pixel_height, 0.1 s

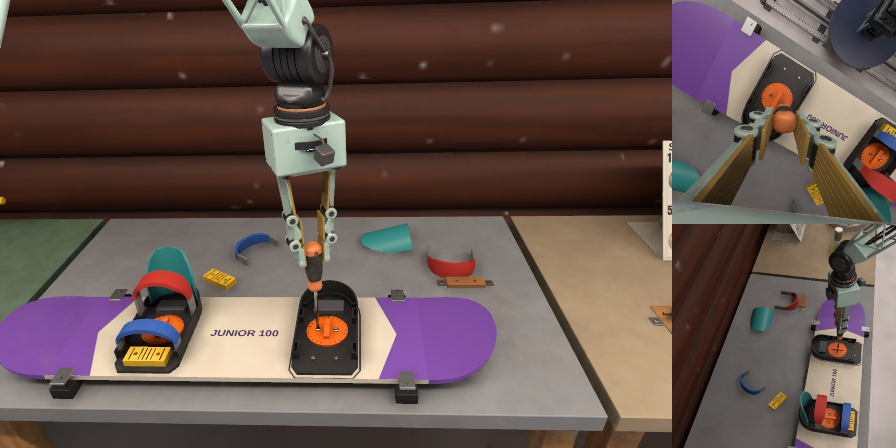R -59 477 718, 1 100 -6, -94 -1 -35, 32. Camera 717, -2 51 86, 100 3 0

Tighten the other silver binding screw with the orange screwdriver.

R311248241500547501485
